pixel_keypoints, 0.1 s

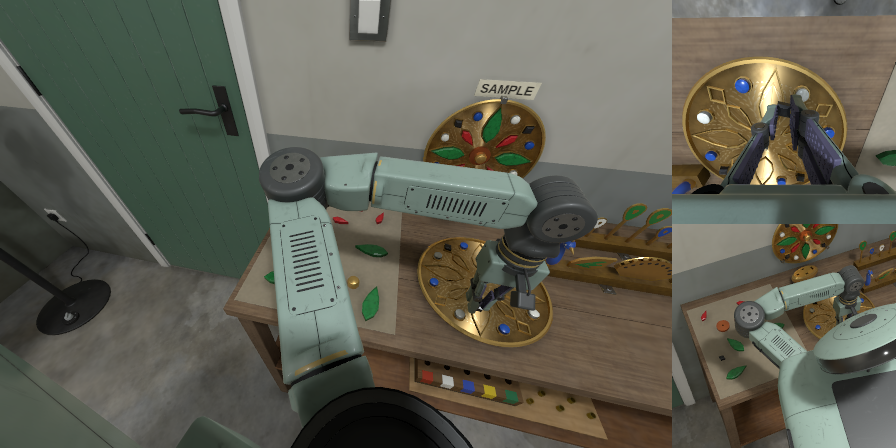R 292 155 513, -1 72 70, -97 -17 16, 15. Base. Camera 1305, 0 -72 -70

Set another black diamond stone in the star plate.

R701572476675626481660621480 B500500500
